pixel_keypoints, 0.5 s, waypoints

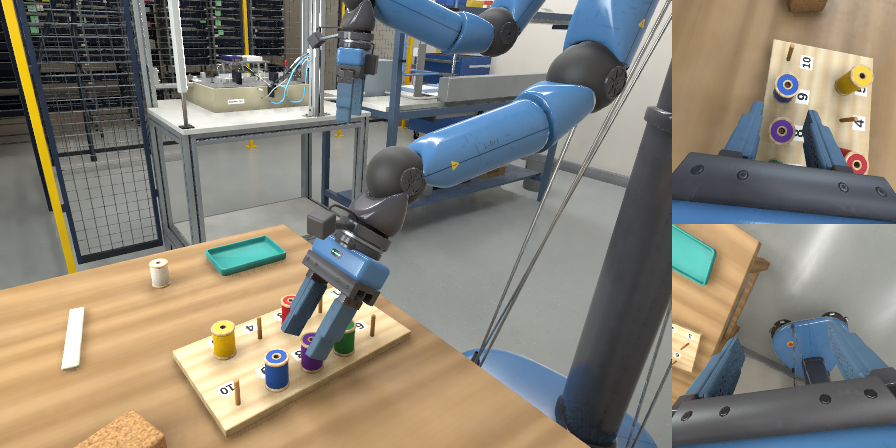R 28 -229 910, -8 92 39, 25 -36 90, 94. L -36 137 543, -49 87 1, -60 -34 72, 46. Camera 409, 3 -91 -41

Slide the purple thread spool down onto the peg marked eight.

R518239500 L540457485475566492512608477
